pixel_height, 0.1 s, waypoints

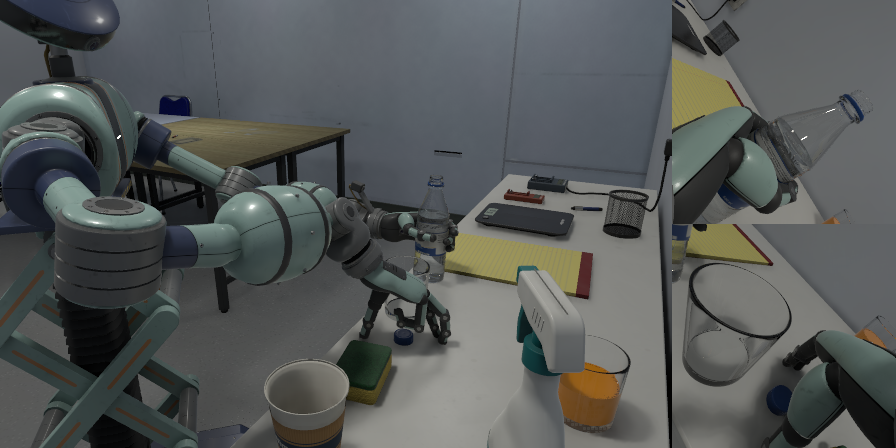R 96 438 669, 1 100 0, 100 -1 -8, 96, tips 15 -13 123, 24 104 125, 6 110 125, -10 40 66. L 184 347 850, 32 0 -95, -95 -2 -32, 23, tips 16 -34 122, 21 -79 125, 4 -65 122, -12 -72 121. Camera 451, -1 35 94, 100 2 0

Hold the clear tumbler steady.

R401332013500500500500t500501500i500501500m500495500r500500500 L437237102500500500485t500488497i500505500m500502499r500502500
